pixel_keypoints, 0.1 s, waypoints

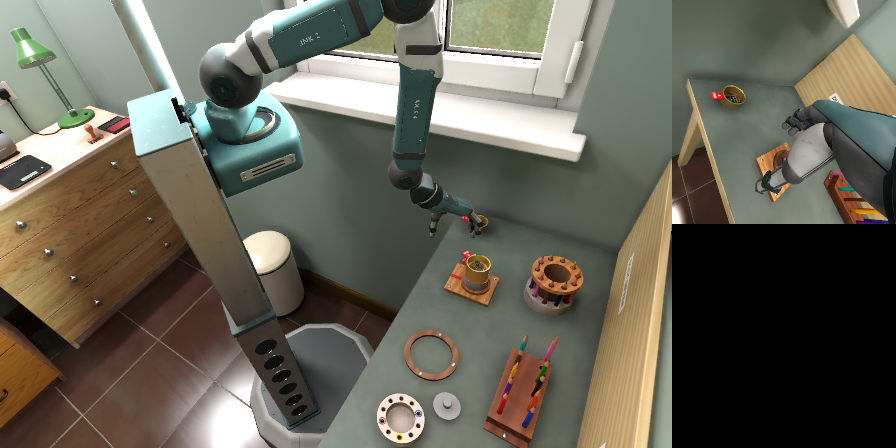R 296 20 979, 15 73 67, 99 -7 -14, 84, tips 15 -3 125, 21 96 126, 4 95 126. Base. Camera 850, -13 -71 -69

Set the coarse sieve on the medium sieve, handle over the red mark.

R617446510598506504636498509t500502500i500499500m500502500 B501500500
